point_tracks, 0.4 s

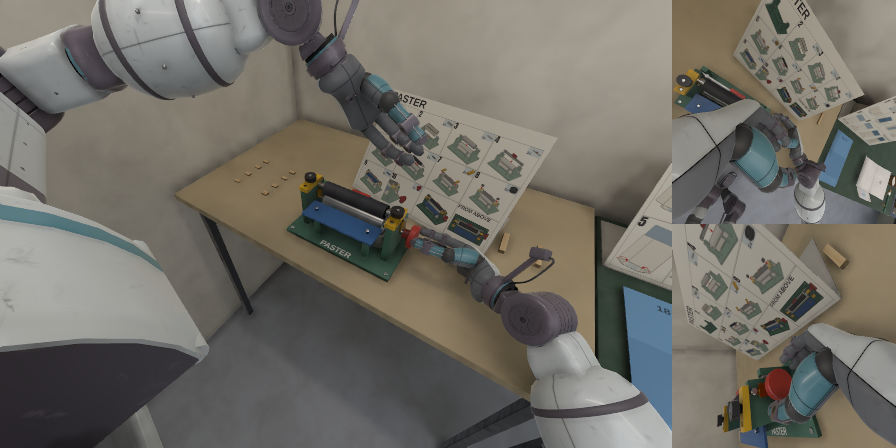R 198 39 637, -85 -38 36, 42 -9 90, 72, tips 21 12 153, 34 104 155, 9 104 155. L 122 -129 449, 70 70 -18, -9 -16 -98, 40, tips 21 -28 153, 34 -88 154, 9 -88 155. Base. Head 47 45. Camera 1349, 0 -71 -71
0: (476.1, 262.7, 0.594)
1: (418.7, 243.0, 0.596)
2: (424.5, 237.3, 0.679)
3: (0.021, 0.012, 0.153)
4: (0.034, 0.104, 0.155)
5: (0.009, 0.104, 0.155)
10: (358.1, 96.9, 0.471)
11: (414.5, 134.1, 0.420)
12: (408.0, 150.5, 0.479)
13: (0.021, -0.028, 0.153)
14: (0.034, -0.088, 0.154)
15: (0.009, -0.088, 0.155)
base: (0.000, 0.000, 0.000)
head: (0.816, 0.785)

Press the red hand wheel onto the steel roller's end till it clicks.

0: (502.9, 258.8, 0.551)
1: (440.9, 237.6, 0.554)
2: (444.2, 232.2, 0.635)
3: (0.021, 0.013, 0.153)
4: (0.034, 0.103, 0.155)
10: (358.4, 97.1, 0.470)
11: (415.0, 134.4, 0.419)
12: (408.3, 150.9, 0.478)
15: (0.009, -0.089, 0.155)
